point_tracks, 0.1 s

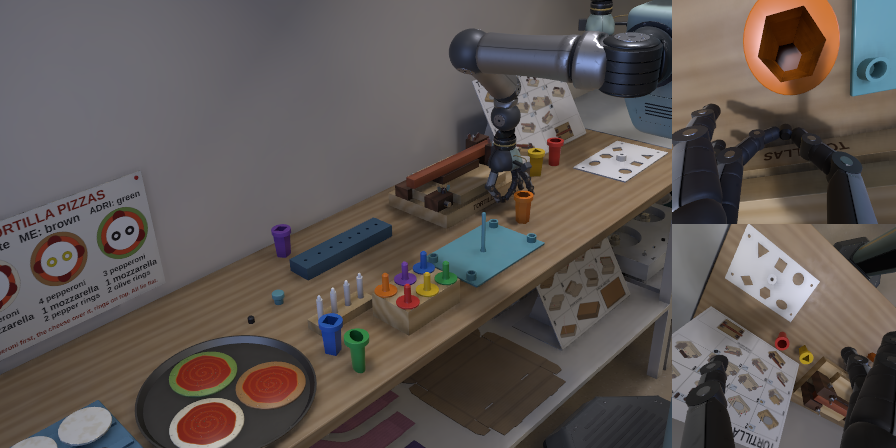R 753 -463 2084, 8 88 47, -14 48 -87, 126, tips 0 -76 145, 23 103 129, 0 74 146, -23 102 129. L 465 -79 1999, 9 87 48, -90 28 -34, 11, tips 0 17 145, 23 -78 145, 0 -11 146, -23 -78 146. Base. Camera 949, -8 -88 -47
0: (599.0, 21.3, 2.027)
1: (590.9, 56.2, 2.147)
2: (599.5, 70.6, 2.021)
3: (0.000, -0.076, 0.145)
4: (0.023, 0.103, 0.129)
5: (0.000, 0.074, 0.146)
6: (-0.023, 0.102, 0.129)
10: (503.6, 154.9, 1.941)
11: (498.0, 196.0, 1.994)
12: (507.1, 193.1, 2.004)
13: (0.000, 0.017, 0.145)
14: (0.023, -0.078, 0.145)
15: (0.000, -0.011, 0.146)
16: (-0.023, -0.078, 0.146)
base: (0.000, 0.000, 0.000)

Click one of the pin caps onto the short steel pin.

0: (598.8, 21.4, 2.028)
1: (590.9, 56.2, 2.147)
2: (599.4, 70.7, 2.021)
6: (-0.023, 0.103, 0.129)
10: (503.8, 145.5, 1.929)
11: (499.8, 186.6, 1.983)
12: (505.7, 184.7, 1.990)
13: (0.000, 0.008, 0.141)
15: (0.000, 0.001, 0.141)
16: (-0.023, -0.078, 0.145)
